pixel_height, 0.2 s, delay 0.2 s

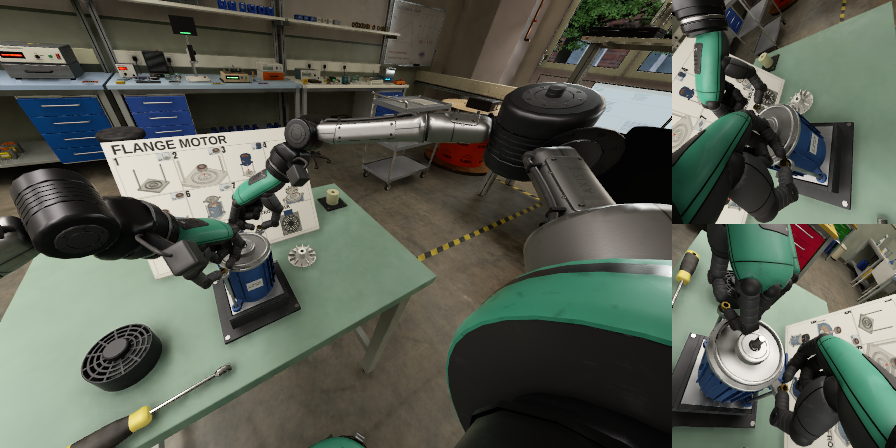R -142 329 369, 1 100 -1, -98 1 -18, 4, tips 17 33 107, 18 61 108, 6 44 71, -10 39 63, -21 39 58. L -171 328 248, -1 100 1, -38 0 -92, 4, tips 17 -33 106, 18 -61 108, 6 -43 73, -10 -40 63, -22 -40 57. Base. Head -33 32. Camera 490, 5 63 77, 100 -8 0

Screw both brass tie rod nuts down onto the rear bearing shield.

R258229161500401501499t500500500i499500500m500500504r500500503l500500501 L222273161500402500499t500499500i499501501m500500501r500500503l501501503 B500500500
